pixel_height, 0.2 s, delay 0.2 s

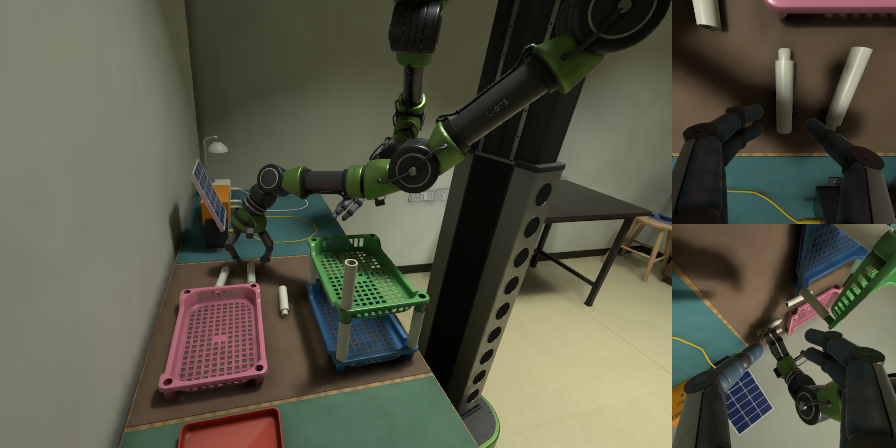R 36 377 877, -56 58 -59, 32 -50 -80, 45, tips 0 -32 145, 12 31 147, -12 31 147. L -198 492 789, 1 100 -3, -99 0 -16, 46, tips 0 32 145, 12 -31 147, -12 -31 146. Base. Camera 538, 3 42 91, 100 -7 0

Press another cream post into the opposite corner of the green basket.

R338213161500500500501t500500500i500500500m500500501 L250261039500500500495t500496500i500504500m500504500 B500500500
